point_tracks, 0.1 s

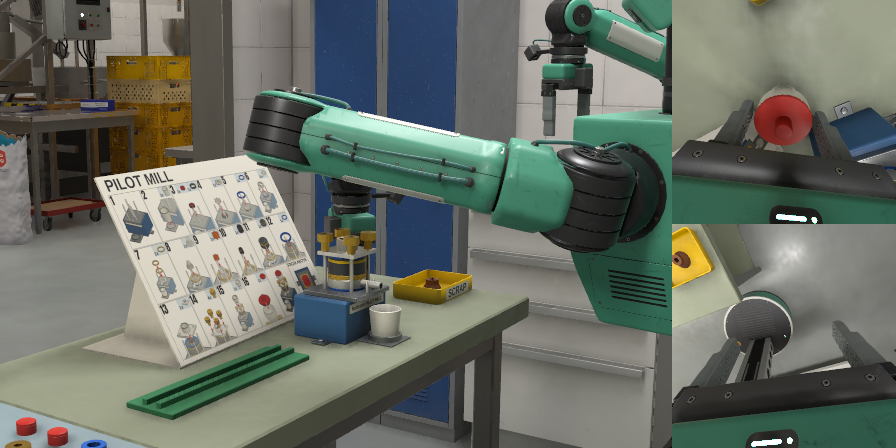R 440 -184 1857, 1 99 17, 69 -13 71, 110. L 27 97 1694, 1 98 17, 34 16 -93, 70. Camera 440, 0 -99 -17
0: (567.2, 63.1, 1.836)
1: (547.0, 128.7, 1.811)
2: (582.5, 124.8, 1.903)
10: (350.4, 210.7, 1.673)
11: (360.1, 284.2, 1.652)
12: (341.6, 273.2, 1.736)

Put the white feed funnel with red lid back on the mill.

0: (567.2, 63.1, 1.836)
1: (547.0, 128.7, 1.810)
2: (582.5, 124.8, 1.903)
10: (350.9, 210.6, 1.673)
11: (356.3, 281.6, 1.671)
12: (346.0, 275.5, 1.717)
